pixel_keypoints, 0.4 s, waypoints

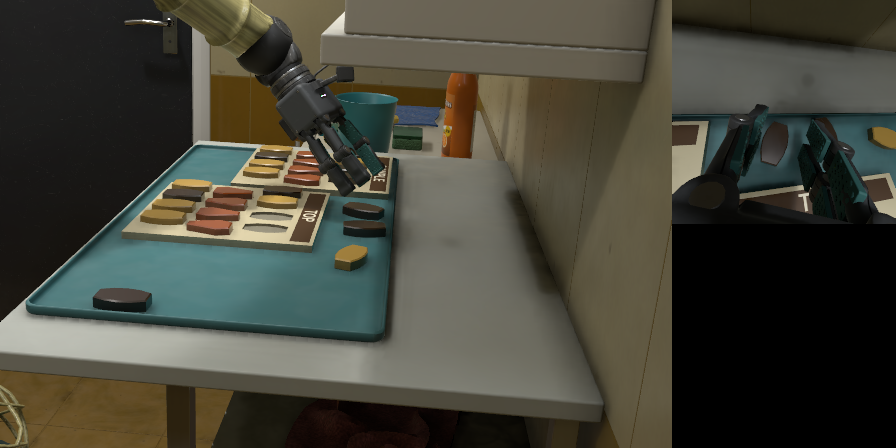R 32 -74 1227, 59 80 -2, -40 27 -88, 47. Camera 390, 5 -95 -32

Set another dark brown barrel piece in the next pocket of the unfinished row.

R479336507537426503519441504
